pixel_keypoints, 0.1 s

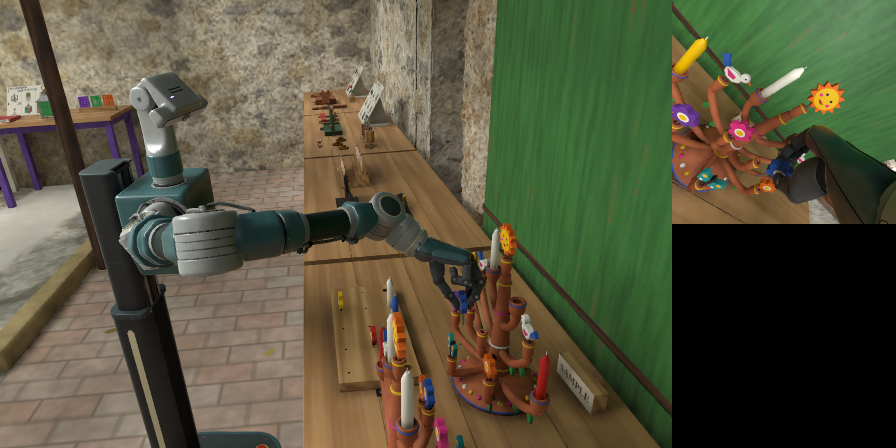R 238 143 917, 28 96 7, 96 -27 -7, 6, tips 15 36 124, 23 58 125, 6 57 125, -10 43 56, -22 41 51. Base. Camera 759, -6 -91 -40

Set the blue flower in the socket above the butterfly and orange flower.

R624521496635614496646610496t502515494i499493497m500493497r500499500l500500500 B500500500
